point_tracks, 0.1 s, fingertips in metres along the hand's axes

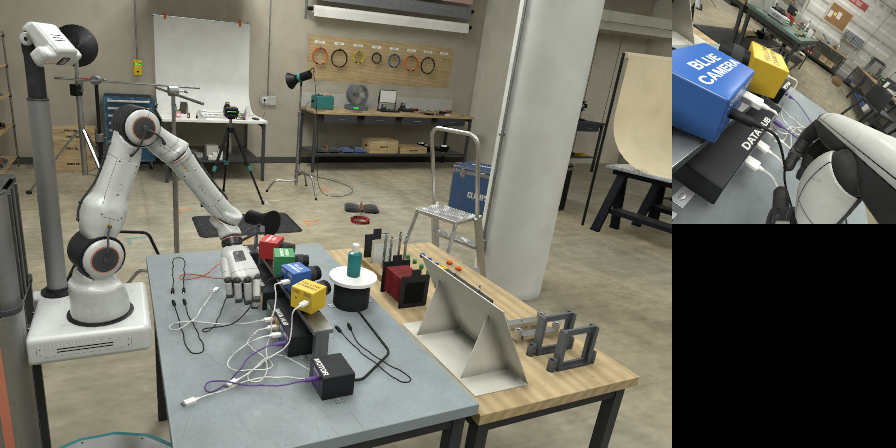R -270 257 1583, 2 96 29, 43 26 -86, 13, tips 24 42 155, 24 92 157, 9 62 105, -14 57 93, -30 55 85. Base. Camera 836, 8 -95 -31
0: (246.4, 269.2, 1.548)
1: (247.6, 302.6, 1.598)
2: (250.6, 306.8, 1.569)
3 thumb: (0.024, 0.042, 0.155)
4 index: (0.024, 0.092, 0.157)
5 middle: (0.009, 0.062, 0.105)
6 ring: (-0.014, 0.057, 0.093)
7 little: (-0.030, 0.055, 0.085)
base: (0.000, 0.000, 0.000)

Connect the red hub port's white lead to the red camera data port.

0: (240.0, 265.2, 1.577)
1: (240.2, 297.9, 1.627)
2: (244.4, 301.8, 1.601)
4 index: (0.024, 0.091, 0.157)
5 middle: (0.008, 0.062, 0.105)
6 ring: (-0.014, 0.057, 0.094)
